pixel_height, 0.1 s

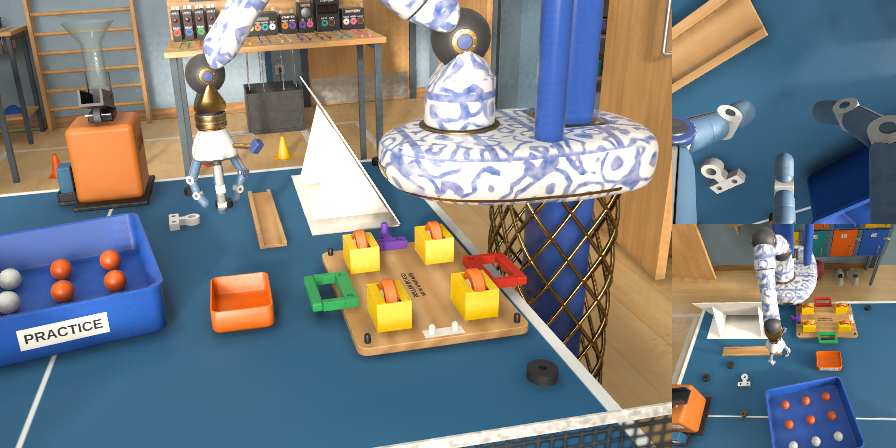R -252 459 1292, 1 100 -1, -73 0 -68, 53, tips 0 -35 146, 30 17 146, -30 17 147. Base. Camera 566, -2 37 93, 100 5 0

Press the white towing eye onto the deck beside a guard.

R214199104500494500501t500500500i500500500m500500500 B500500500
